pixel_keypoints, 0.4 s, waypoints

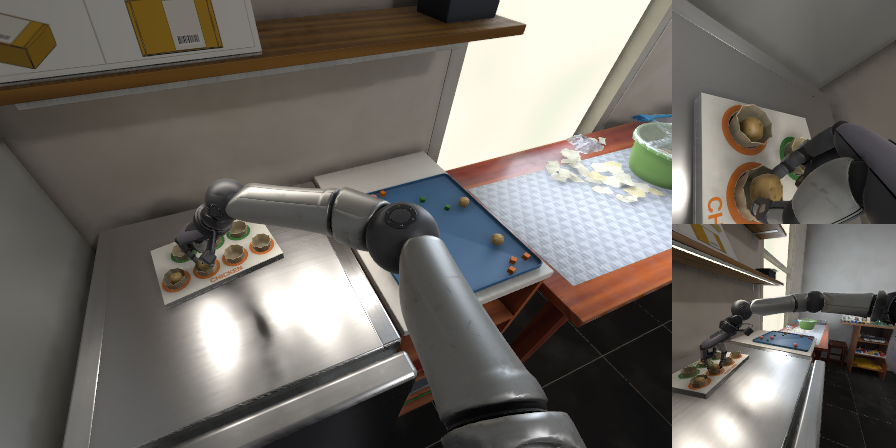R -275 75 658, 0 71 71, -96 -19 19, 12, tips 13 21 104, 12 55 106, 6 36 59, -8 34 52. Base. Camera 562, 0 -71 -71

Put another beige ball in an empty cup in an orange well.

R347490500375555499359549501t500498500i500501500m500500500r500500500 B500500500
